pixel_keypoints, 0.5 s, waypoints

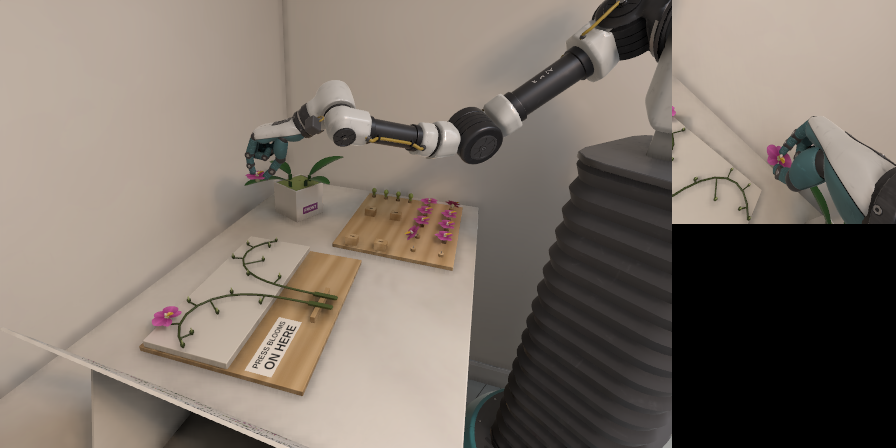R -166 -115 832, -34 80 50, -93 -36 -5, 6, tips 14 33 124, 16 63 125, 6 44 68, -10 41 61, -22 40 55. Base. Camera 1333, 2 -89 -46

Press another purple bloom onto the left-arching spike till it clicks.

R439344500429422500421418500t500503499i500498500m500500500r500500500l500500500 B538528487
